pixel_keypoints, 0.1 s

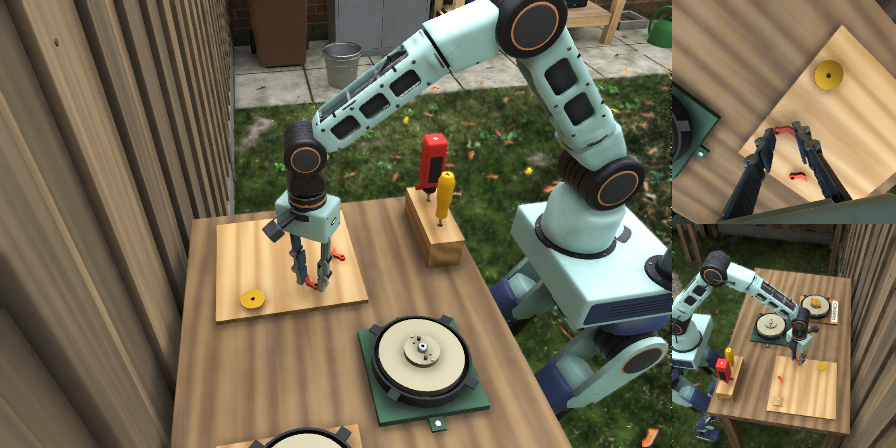R -45 99 940, 1 77 64, -90 -27 34, 32. Base. Camera 1603, -1 -76 -65

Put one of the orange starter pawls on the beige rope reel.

R479486460491566467472557461 B500500500
